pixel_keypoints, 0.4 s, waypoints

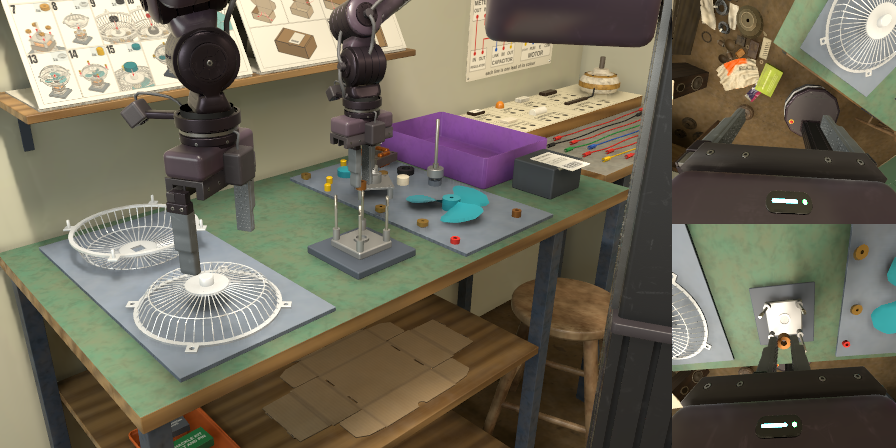R 47 -84 1245, 1 91 40, 77 -26 59, 18. L -134 19 774, 2 91 41, 38 -38 84, 110. Base. Camera 589, -1 -91 -41

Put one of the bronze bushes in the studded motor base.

R525375516521469519528466511 L375373500411491500352560500 B500500500
